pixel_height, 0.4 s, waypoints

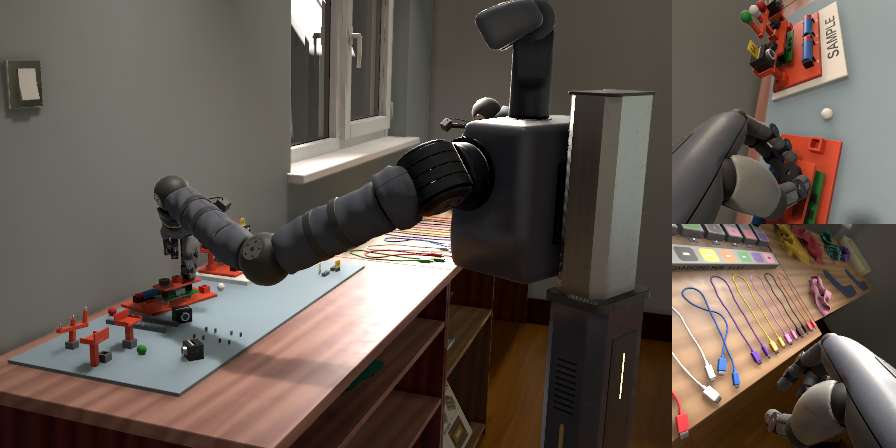R 377 340 2174, 9 100 2, -9 -1 100, 13, tips 15 27 124, 15 66 126, 7 44 74, -10 40 66, -22 39 60. L -318 480 1711, 0 100 0, 7 0 -100, 15, tips 26 -32 123, 24 -64 125, 5 -61 124, -10 -41 56, -22 -41 51. Base. Camera 551, 0 21 98, 100 -2 0

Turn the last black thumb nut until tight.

R472180211500500500499t500500500i500500500m500500500r500500500l500500500 L187268079500496500515t490507501i499495500m501492501r500501505l501501505 B500500500
